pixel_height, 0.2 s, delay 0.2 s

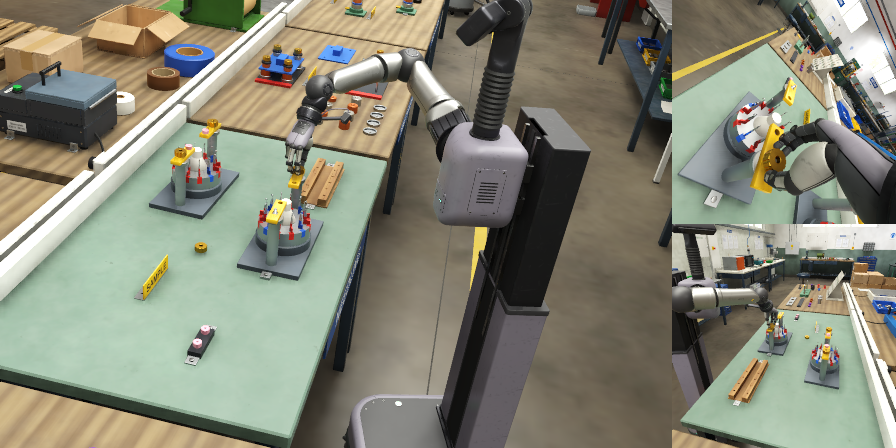R 1 830 1657, 0 100 0, -44 0 -90, 27, tips 9 19 104, 21 58 106, 5 59 106, -8 35 48. Base. Camera 1000, 6 51 86, 99 -11 0

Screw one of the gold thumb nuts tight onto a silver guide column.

R298166170500487500509t502495500i499506500m500503500r500499505 B500500500
